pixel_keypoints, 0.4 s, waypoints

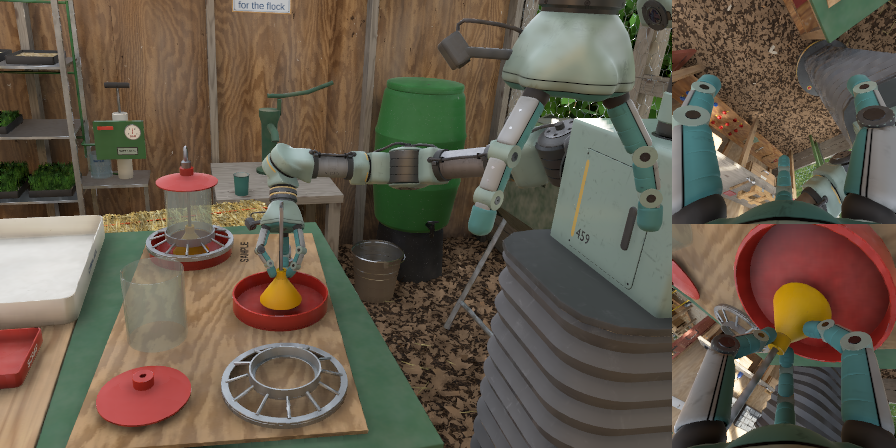R -113 99 1156, 1 97 -24, 87 11 47, 29, tips 0 -18 146, 29 17 147, -12 11 146. L 175 -21 471, -4 93 38, -15 -38 91, 142, tips 0 82 147, 71 -41 147, -71 -41 147. Base. Camera 616, 5 -93 -37

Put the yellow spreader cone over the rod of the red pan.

R446495504437576507452578501t500508497i500500500m506491496 L732242500663420500759518500 B500500500
